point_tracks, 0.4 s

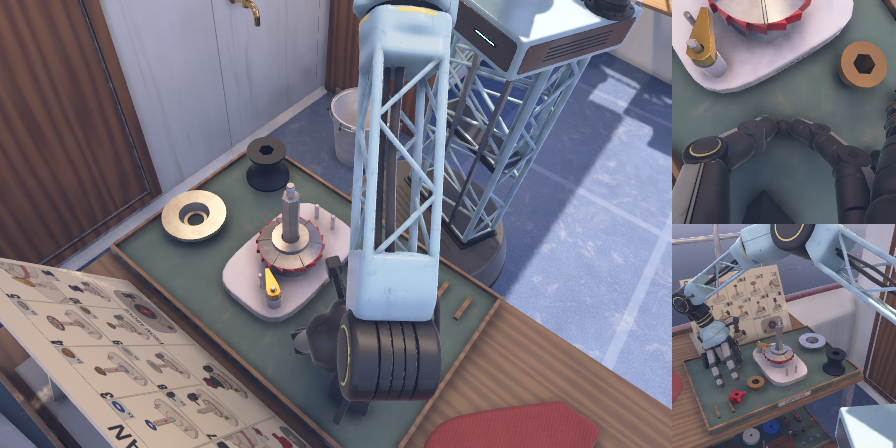R 0 155 714, -17 12 98, 96 -22 19, 13, tips 0 -20 176, 30 112 167, 0 16 178, -30 113 166. Camera 699, 7 -61 -79
0: (351.2, 335.3, 0.596)
1: (324.6, 329.2, 0.711)
2: (345.3, 323.5, 0.717)
3: (0.000, -0.020, 0.176)
4: (0.030, 0.112, 0.167)
5: (0.000, 0.016, 0.178)
6: (-0.030, 0.113, 0.166)

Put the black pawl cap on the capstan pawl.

0: (322.9, 312.7, 0.568)
1: (304.2, 309.1, 0.683)
2: (317.6, 305.5, 0.687)
3: (0.000, -0.015, 0.174)
4: (0.030, 0.104, 0.172)
5: (0.000, 0.009, 0.175)
6: (-0.030, 0.101, 0.173)
